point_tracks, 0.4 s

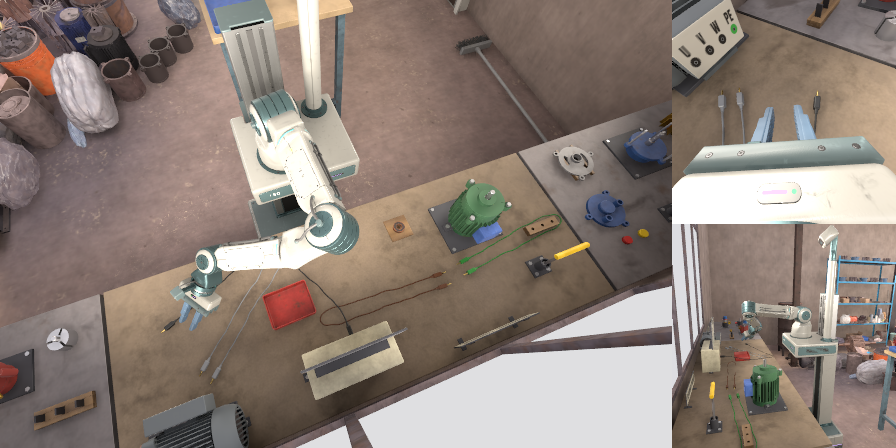R -418 277 925, -44 83 33, -83 -52 19, 28. Base. Camera 1044, 2 -40 -92
0: (200.7, 288.3, 0.885)
1: (194.0, 325.6, 0.920)
2: (181.4, 315.9, 0.930)
base: (0.000, 0.000, 0.000)

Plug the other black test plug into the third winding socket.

0: (178.7, 293.6, 0.893)
1: (167.7, 327.6, 0.930)
2: (158.1, 315.4, 0.943)
